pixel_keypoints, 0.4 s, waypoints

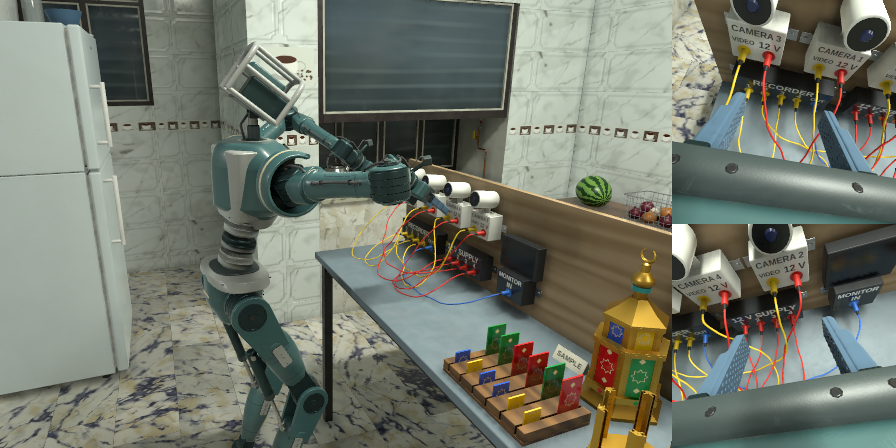R 305 -54 1425, 73 50 46, 36 28 -89, 75. L 176 -157 1759, 74 50 45, 36 28 -89, 75. Base. Camera 663, 0 -96 -29

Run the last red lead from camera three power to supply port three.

R575438501593464501610476501 L523408500552439500540431500 B500500500
